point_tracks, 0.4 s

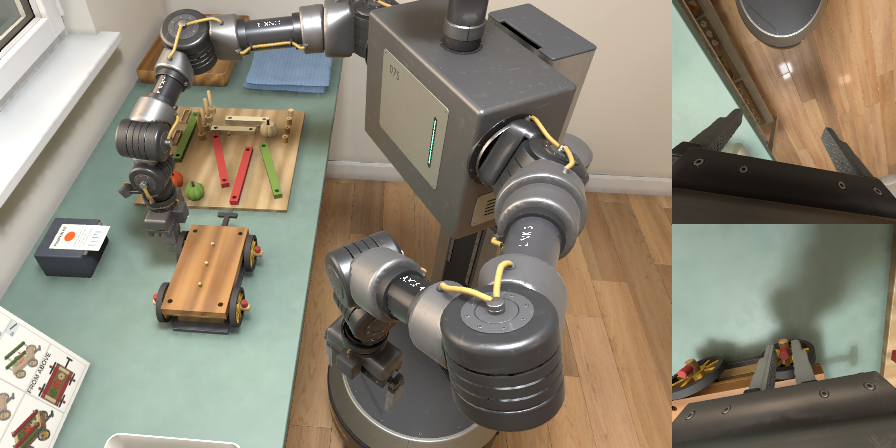R -365 39 1253, 0 70 72, 9 -72 69, 22. L 42 253 897, 0 69 72, 74 48 -46, 110. Base. Camera 1761, 0 -69 -72
0: (161.7, 202.0, 1.167)
1: (171.1, 247.2, 1.239)
2: (176.4, 233.6, 1.268)
10: (363.2, 338.6, 0.811)
11: (392.3, 404.1, 0.867)
12: (331.0, 355.0, 0.928)
base: (0.000, 0.000, 0.000)

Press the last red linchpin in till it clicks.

0: (159.1, 190.6, 1.142)
1: (169.9, 244.1, 1.200)
2: (175.3, 217.4, 1.256)
10: (363.3, 338.6, 0.811)
11: (392.4, 404.1, 0.867)
12: (331.0, 355.0, 0.928)
